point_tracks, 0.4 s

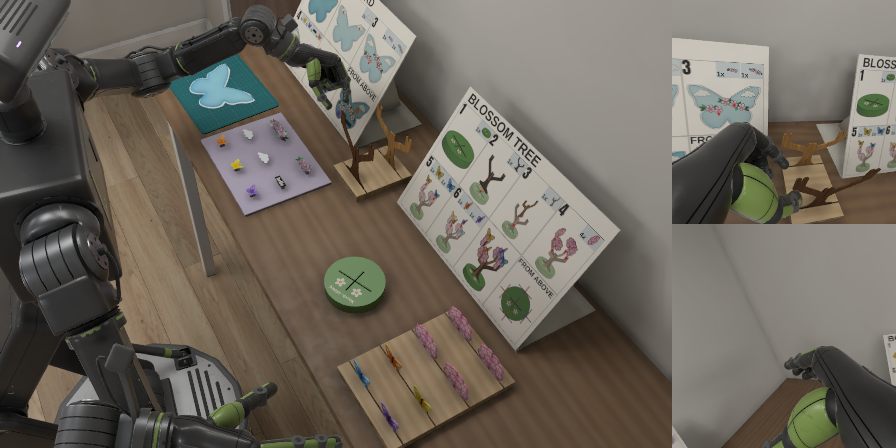R -42 216 786, 77 -17 61, 62 36 -69, 96, tips 15 -12 123, 21 106 124, 4 106 125, -13 107 122, -28 104 102. L 0 -264 1502, 34 92 17, -82 38 -42, 16, tips 15 -25 125, 16 -69 125, 6 -43 75, -10 -40 66, -21 -39 60. Base. Camera 1144, 0 -65 -76
0: (201.0, 457.0, 0.713)
1: (268.0, 389.5, 0.826)
2: (329.4, 447.4, 0.745)
3: (0.015, -0.012, 0.123)
4: (0.021, 0.106, 0.124)
5: (0.004, 0.106, 0.125)
6: (-0.013, 0.107, 0.122)
7: (-0.028, 0.104, 0.102)
10: (315.6, 44.4, 1.483)
11: (328.2, 101.5, 1.495)
12: (342.1, 96.3, 1.510)
13: (0.015, -0.025, 0.125)
14: (0.016, -0.069, 0.125)
15: (0.006, -0.043, 0.075)
16: (-0.010, -0.040, 0.066)
17: (-0.021, -0.039, 0.060)
base: (0.000, 0.000, 0.000)

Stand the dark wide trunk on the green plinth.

0: (201.6, 457.3, 0.713)
1: (268.5, 389.8, 0.826)
2: (329.8, 447.7, 0.746)
10: (323.1, 59.3, 1.493)
11: (337.2, 115.2, 1.509)
12: (347.2, 111.4, 1.520)
13: (0.015, -0.032, 0.124)
14: (0.016, -0.062, 0.125)
15: (0.006, -0.044, 0.075)
17: (-0.021, -0.039, 0.059)
